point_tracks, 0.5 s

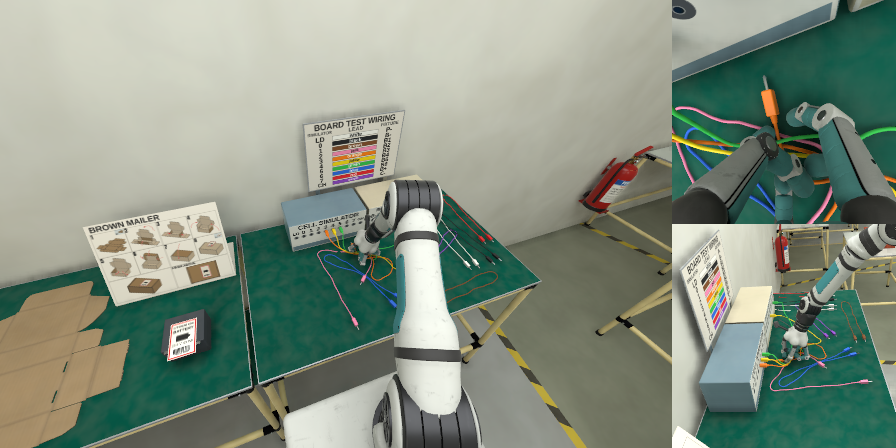R 95 112 1150, -27 42 87, 55 80 -22, 39, tips 0 28 100, 17 -5 147, 16 22 109, -16 22 108, -16 -6 146. Base. Camera 1731, 0 -73 -68
0: (367.6, 238.6, 1.046)
1: (353.2, 243.3, 1.156)
2: (361.0, 254.6, 1.143)
3: (0.000, 0.028, 0.100)
4: (0.017, -0.005, 0.147)
5: (0.016, 0.022, 0.109)
6: (-0.016, 0.022, 0.108)
7: (-0.016, -0.006, 0.146)
base: (0.000, 0.000, 0.000)

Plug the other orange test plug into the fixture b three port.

0: (364.8, 237.2, 1.045)
1: (352.5, 241.1, 1.160)
2: (359.1, 253.1, 1.144)
3: (0.000, 0.029, 0.100)
7: (-0.017, -0.006, 0.146)
